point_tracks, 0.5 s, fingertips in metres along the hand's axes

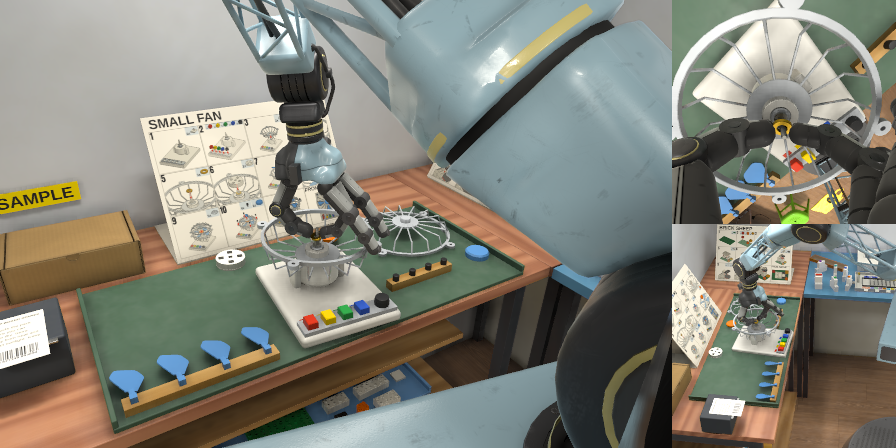R -33 20 919, 9 90 43, 94 6 -33, 12, tips 0 -20 158, 30 110 168, 0 15 160, -30 111 168. Camera 566, 1 -89 -46
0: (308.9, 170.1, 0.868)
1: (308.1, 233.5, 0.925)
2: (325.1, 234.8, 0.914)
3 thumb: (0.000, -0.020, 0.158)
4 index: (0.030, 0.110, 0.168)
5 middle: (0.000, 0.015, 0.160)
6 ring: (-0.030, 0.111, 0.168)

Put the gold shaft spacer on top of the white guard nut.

0: (309.0, 173.8, 0.871)
1: (311.3, 237.1, 0.926)
2: (321.8, 237.9, 0.919)
3 thumb: (0.000, -0.019, 0.157)
4 index: (0.030, 0.112, 0.167)
5 middle: (0.000, 0.012, 0.159)
6 ring: (-0.030, 0.112, 0.166)
